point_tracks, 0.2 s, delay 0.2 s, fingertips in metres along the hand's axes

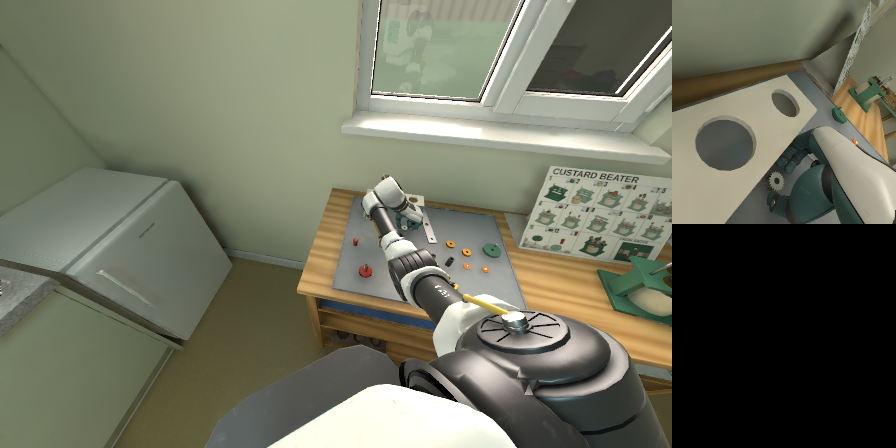R 272 8 876, 0 67 74, 100 -6 5, 30, tips 15 24 124, 24 69 125, 6 69 126, -10 40 66, -22 39 60. Base. Head -25 48. Camera 1542, 0 -67 -75
0: (412.5, 202.4, 0.787)
1: (398.2, 225.5, 0.874)
2: (410.8, 224.8, 0.877)
3 thumb: (0.015, 0.024, 0.124)
4 index: (0.024, 0.069, 0.125)
5 middle: (0.006, 0.069, 0.126)
6 ring: (-0.010, 0.040, 0.066)
7 little: (-0.022, 0.039, 0.060)
base: (0.000, 0.000, 0.000)
head: (-0.438, 0.836)

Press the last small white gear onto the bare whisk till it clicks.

0: (411.7, 205.3, 0.796)
1: (397.7, 227.9, 0.884)
2: (410.1, 227.1, 0.886)
3 thumb: (0.016, 0.024, 0.125)
4 index: (0.023, 0.070, 0.126)
5 middle: (0.006, 0.070, 0.126)
7 little: (-0.021, 0.040, 0.060)
